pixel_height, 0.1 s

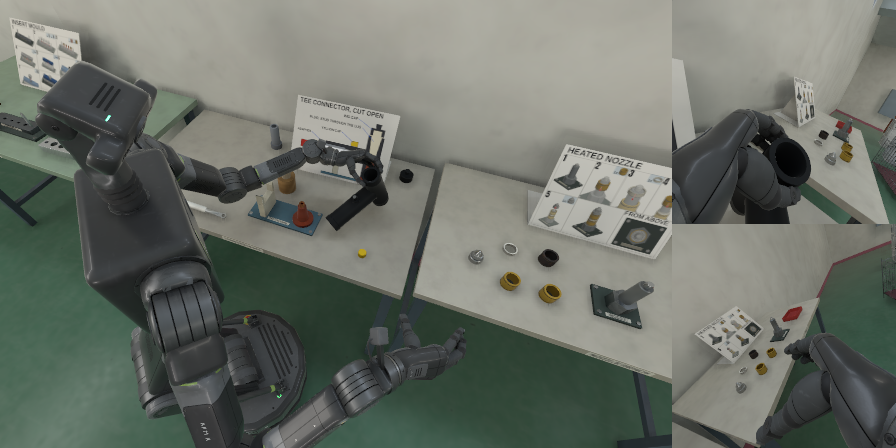R 222 674 252, 35 45 82, 93 -13 -33, 96, tips 15 -12 123, 21 106 124, 4 106 125, -13 107 122, -28 104 102. L 146 777 812, 63 40 -66, -77 31 -55, 59, tips 9 -7 124, 21 -80 125, 4 -83 125, -13 -84 121, -28 -79 109. Base. Camera 996, 2 79 61, 100 -3 0

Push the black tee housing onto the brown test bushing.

R430326322500500500500t500500500 L371172234500500500485t513465494i500515498m500510498r500505501l500500500 B500500500
